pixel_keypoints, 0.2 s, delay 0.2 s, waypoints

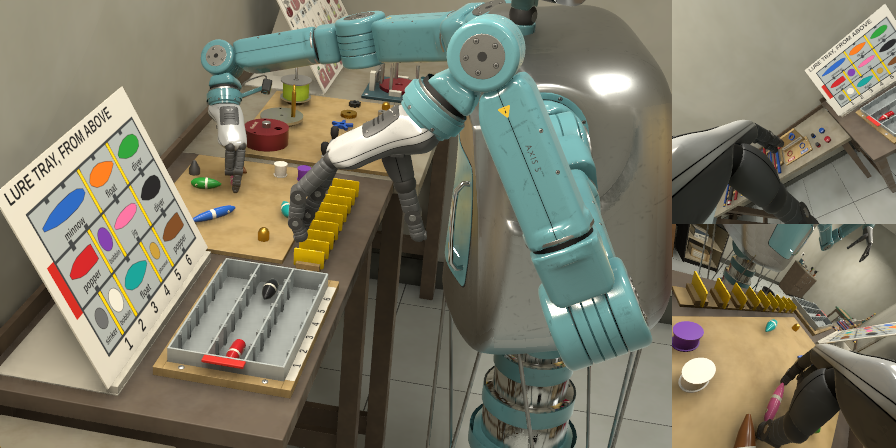R -190 -84 2090, -5 90 44, 15 44 -88, 39, tips 15 7 124, 16 78 125, 6 44 68. L 24 3 1130, -5 89 45, 100 5 2, 96, tips 15 12 123, 21 -106 124, 4 -106 125. Base. Camera 900, 5 -89 -45

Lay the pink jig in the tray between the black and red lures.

R400319487398403484400417490t500509500i501494499m500501496 L531339500580509500466500500 B500500500
